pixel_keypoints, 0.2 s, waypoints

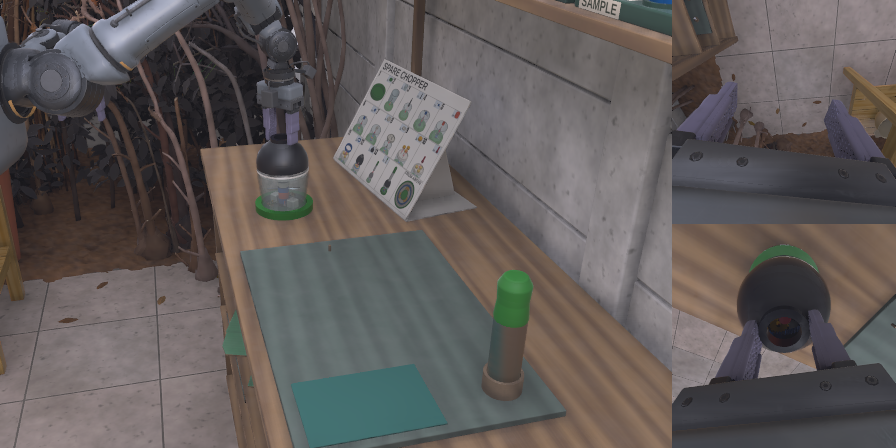R -123 -198 1601, 1 90 44, 82 25 -52, 51. L -667 -285 1859, 0 89 45, -100 -1 3, 94. Base. Camera 716, 0 -89 -45

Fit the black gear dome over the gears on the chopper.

R443293499435367498455375502 L239269500 B500500500
